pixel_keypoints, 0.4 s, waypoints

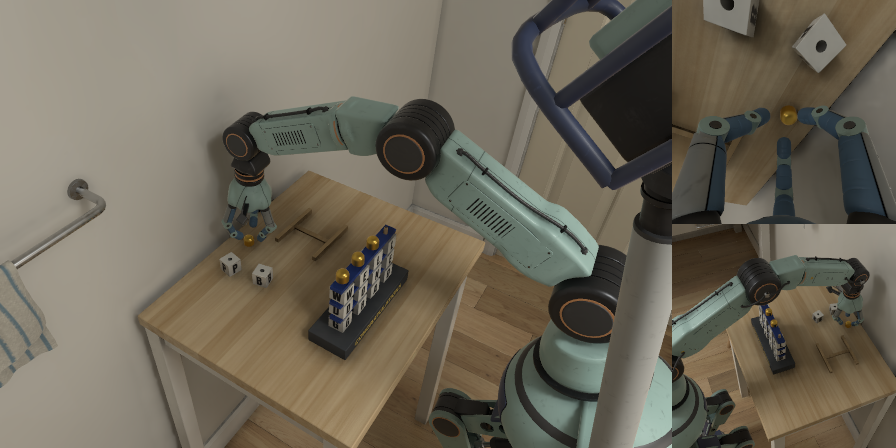R -188 15 1244, -8 73 68, -83 -42 35, 37, tips 0 -26 146, 23 13 146, -23 13 146. Base. Camera 880, 3 -75 -66

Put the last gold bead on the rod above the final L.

R411448507422519507402501506t500500500i500500500m500500500 B500500500
